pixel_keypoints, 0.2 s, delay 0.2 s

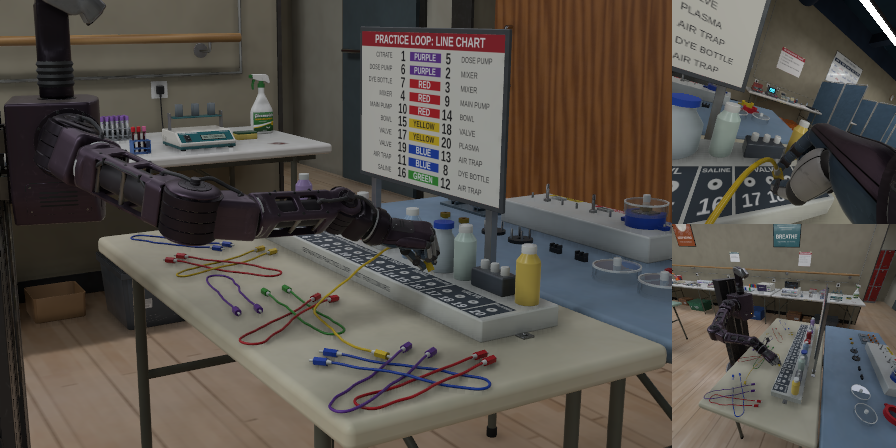R 162 65 1591, 40 73 56, 92 -34 -21, 2, tips 10 27 104, 14 46 105, 5 38 53, -9 36 47, -18 35 43. Base. Camera 526, 0 -97 -22

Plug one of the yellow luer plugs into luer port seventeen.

R583495497598559508607559506t503510498i501492497m500500500r500500500l500500500
